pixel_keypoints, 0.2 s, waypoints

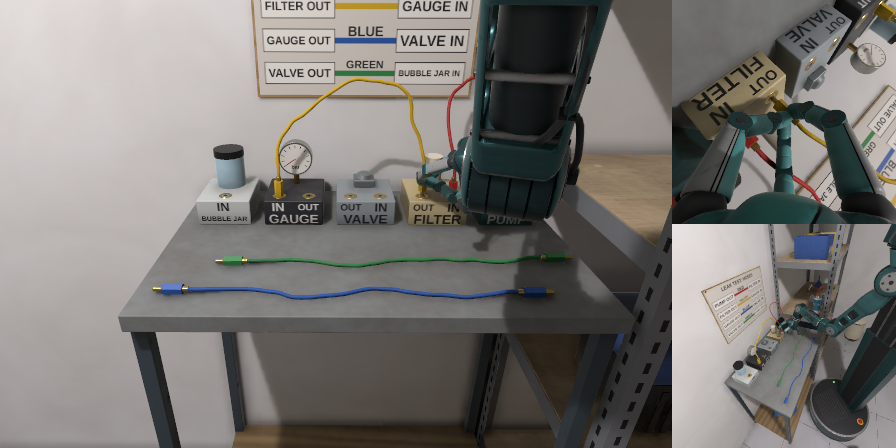R 173 -78 832, -55 17 82, -41 -91 -8, 1, tips 0 1 145, 11 6 152, -11 7 152. Base. Camera 384, 0 -90 -45

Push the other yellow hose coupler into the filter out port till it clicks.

R645410502594447502589427502t500504497i477487484m522487485 B500500500
